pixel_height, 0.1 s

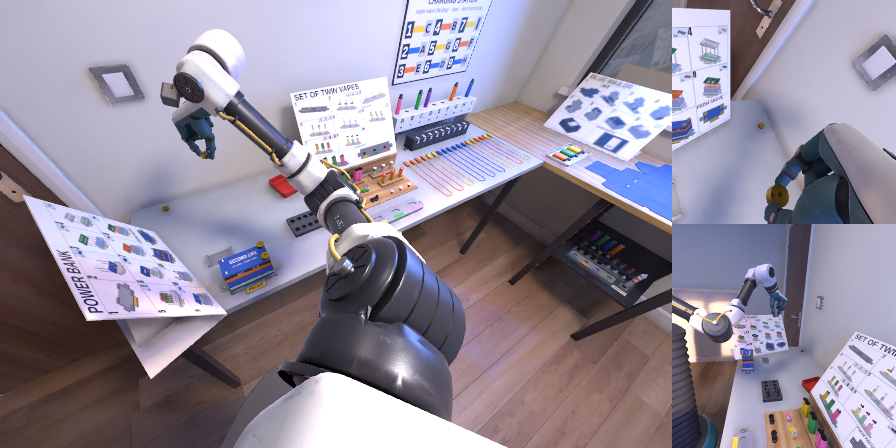R -298 324 509, 0 100 0, -93 0 37, 7, tips 15 31 124, 16 62 125, 6 45 62, -10 43 56, -22 42 51. Base. Head -69 47. Camera 647, 2 74 67, 100 -3 0

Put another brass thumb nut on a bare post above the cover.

R206167294500507500493t501513496i502485495m500500500r500500500l500500500 B500500500
